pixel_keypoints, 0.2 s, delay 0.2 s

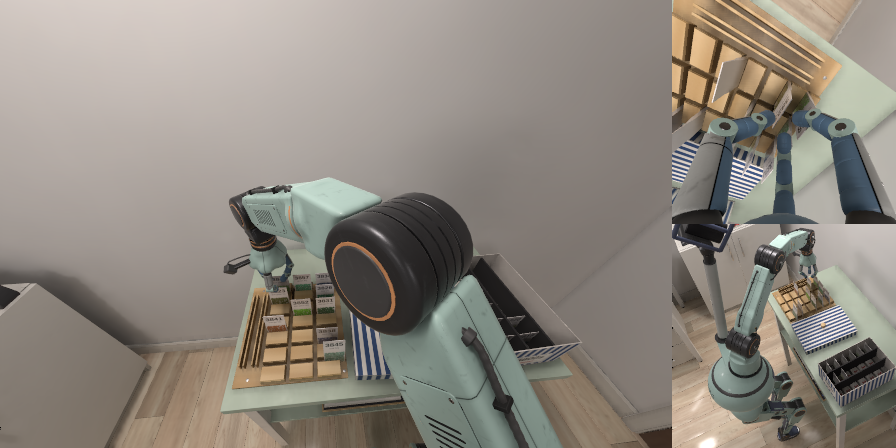R -168 160 625, 1 77 64, -7 -64 77, 24, tips 0 -20 147, 17 10 146, -17 10 147. Base. Camera 622, 0 -77 -64

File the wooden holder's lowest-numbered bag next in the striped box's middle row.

R433551528439604521441580529t500499500i500500500m500500500 B500500500
